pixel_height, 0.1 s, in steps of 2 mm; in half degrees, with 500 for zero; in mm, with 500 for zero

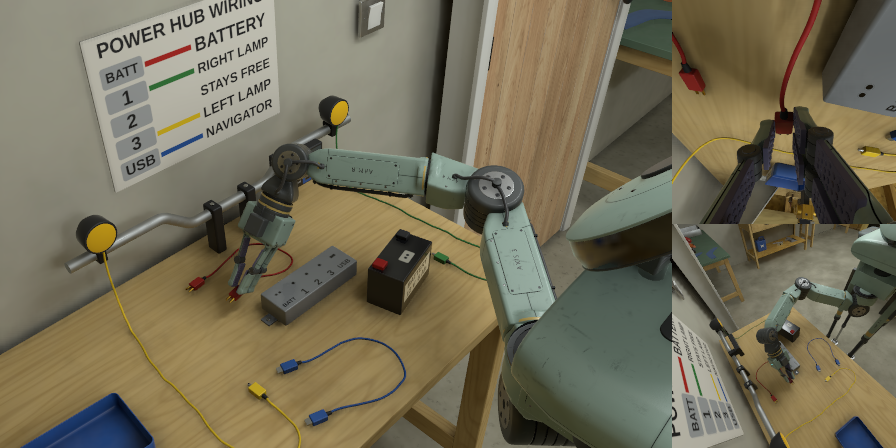R -174 904 959, -40 81 -42, 83 13 -55, 17. Camera 1823, 0 62 78, 100 0 0

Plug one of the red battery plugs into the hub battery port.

R247275467528485515483
